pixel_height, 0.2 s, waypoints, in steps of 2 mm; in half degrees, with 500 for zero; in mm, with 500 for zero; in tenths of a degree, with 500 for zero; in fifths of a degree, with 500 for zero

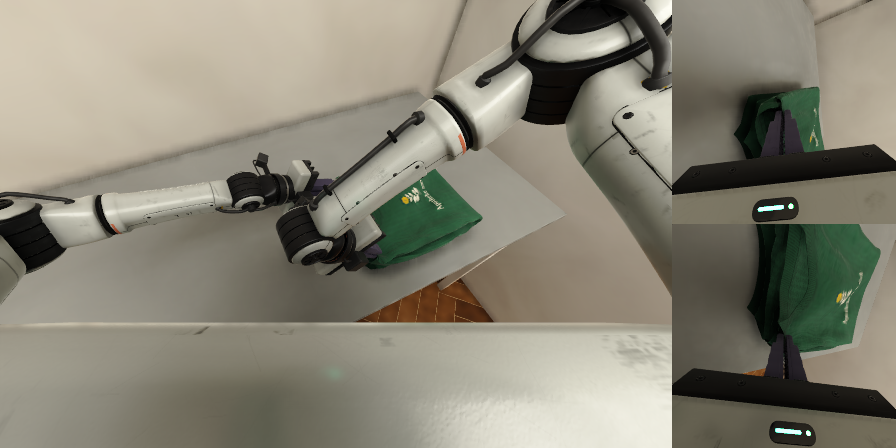R 86 466 218, 49 82 30, 75 -57 34, 4. L 9 467 413, 72 49 48, 45 -87 20, 4. Base. Head 0 58. Camera 1349, 0 85 53, 100 0 0

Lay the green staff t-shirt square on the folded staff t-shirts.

R373250442500500500501 L338185441
